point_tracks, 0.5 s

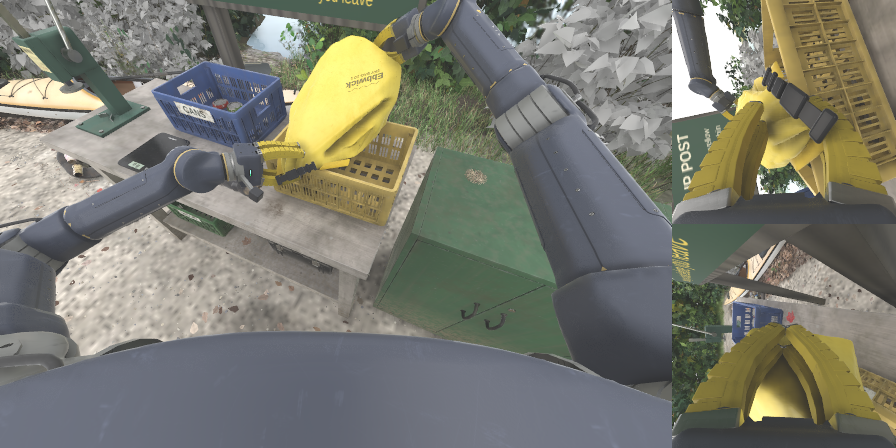R 123 -528 702, -59 -18 79, 55 62 55, 0. L -99 -164 592, 87 -20 46, -24 64 73, 47. Camera 1473, 0 -56 -83
0: (406.7, 36.2, 0.607)
1: (372.9, 51.3, 0.696)
2: (375.9, 57.9, 0.707)
10: (250.2, 164.4, 0.537)
11: (296.0, 171.1, 0.616)
12: (299.0, 149.5, 0.567)

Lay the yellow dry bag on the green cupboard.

0: (403.5, 37.2, 0.604)
1: (369.4, 52.5, 0.692)
2: (372.4, 59.2, 0.703)
10: (253.4, 161.6, 0.540)
11: (298.5, 168.2, 0.617)
12: (301.6, 149.5, 0.576)
